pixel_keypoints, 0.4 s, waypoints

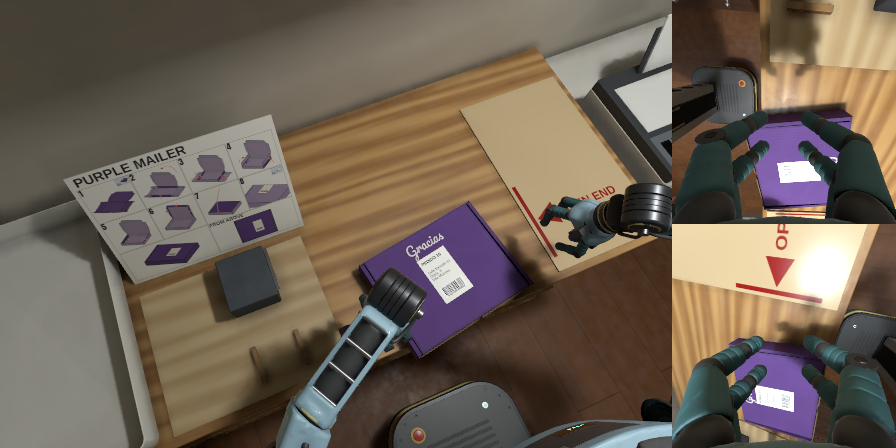R 466 12 931, -14 16 98, 51 86 -7, 40, tips 18 -28 131, 19 28 131, -19 28 131, -19 -28 131. L 90 187 860, 1 36 93, -43 -84 33, 33, tips 19 25 131, 19 -24 131, -19 -25 131, -19 25 131. Base. Camera 1030, 0 -38 -93

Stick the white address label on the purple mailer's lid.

R763492500713486500730527500t500500500i500500500m500500500r500500500 L545636483532633486546675483t500501500i500499500m500499500r500501500 B500500500
